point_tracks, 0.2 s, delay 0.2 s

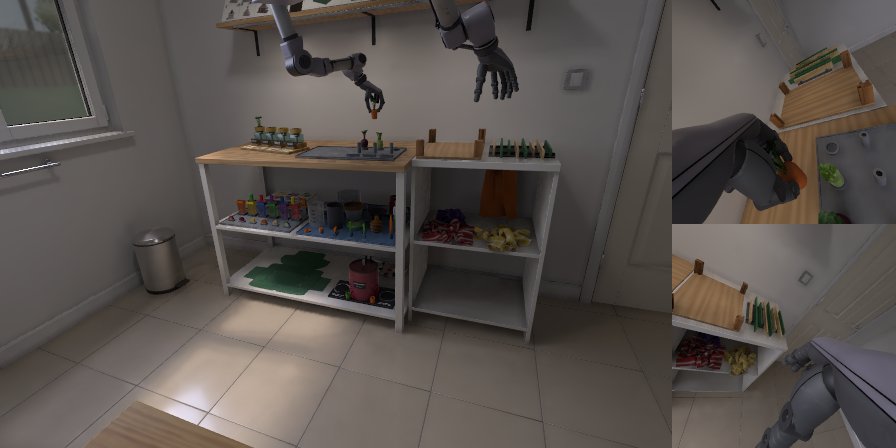R 461 -385 1090, 5 93 37, 81 -26 53, 96, tips 15 -12 123, 26 105 124, 5 106 125, -16 106 122, -40 102 103. L 187 -556 1751, 6 93 37, -99 9 -8, 24, tips 15 -26 125, 22 -65 125, 5 -64 125, -12 -41 59, -28 -39 53. Base. Camera 1206, -6 -93 -37
0: (491.8, 51.8, 1.045)
1: (476.0, 97.1, 1.059)
2: (498.3, 94.3, 1.121)
3: (0.015, -0.012, 0.123)
4: (0.026, 0.105, 0.124)
5: (0.005, 0.106, 0.125)
6: (-0.016, 0.106, 0.122)
7: (-0.040, 0.102, 0.103)
10: (373.1, 82.1, 1.706)
11: (369.1, 108.9, 1.749)
12: (378.0, 108.3, 1.752)
13: (0.015, -0.026, 0.125)
14: (0.022, -0.065, 0.125)
15: (0.005, -0.064, 0.125)
16: (-0.012, -0.041, 0.059)
17: (-0.028, -0.039, 0.053)
base: (0.000, 0.000, 0.000)

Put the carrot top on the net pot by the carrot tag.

0: (491.8, 51.8, 1.045)
1: (476.1, 97.0, 1.059)
2: (498.4, 94.2, 1.120)
10: (373.0, 82.1, 1.706)
11: (370.5, 108.8, 1.750)
12: (376.5, 108.4, 1.752)
13: (0.016, -0.032, 0.123)
14: (0.022, -0.062, 0.125)
15: (0.005, -0.062, 0.124)
16: (-0.012, -0.042, 0.060)
17: (-0.027, -0.039, 0.054)
base: (-0.018, 0.024, 0.172)
